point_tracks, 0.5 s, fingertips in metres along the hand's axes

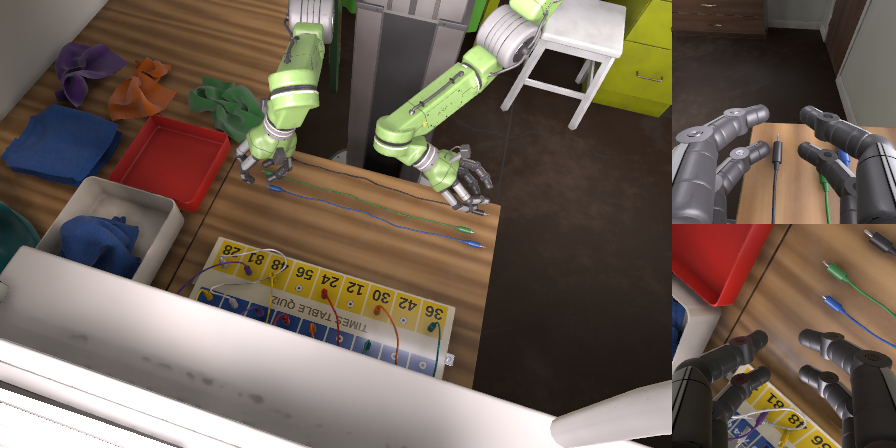R -165 -114 961, -38 44 82, 88 -11 46, 25, tips 18 -21 147, 18 21 146, -18 21 147, -18 -21 146. L 328 -66 1023, 82 47 31, -29 83 -48, 26, tips 18 21 146, 18 -21 147, -18 -21 147, -18 21 147. Base. Camera 942, 2 -48 -88
0: (272.7, 136.6, 0.863)
1: (247.8, 170.4, 0.951)
2: (268.1, 169.2, 0.972)
3 thumb: (0.018, -0.021, 0.147)
4 index: (0.018, 0.021, 0.146)
5 middle: (-0.018, 0.021, 0.147)
6 ring: (-0.018, -0.021, 0.146)
10: (439.5, 166.9, 0.985)
11: (477.5, 201.9, 1.012)
12: (480.3, 186.1, 1.034)
13 thumb: (0.018, 0.021, 0.146)
14 index: (0.018, -0.021, 0.147)
15 middle: (-0.018, -0.021, 0.147)
16 ring: (-0.018, 0.021, 0.147)
base: (0.000, 0.000, 0.000)

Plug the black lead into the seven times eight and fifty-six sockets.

0: (270.2, 123.8, 0.925)
1: (241.1, 149.2, 1.011)
2: (258.6, 144.9, 1.037)
3 thumb: (0.018, -0.022, 0.147)
4 index: (0.018, 0.020, 0.147)
10: (440.0, 166.9, 0.997)
11: (478.0, 201.5, 1.022)
12: (481.1, 185.8, 1.043)
14 index: (0.018, -0.021, 0.146)
15 middle: (-0.018, -0.021, 0.146)
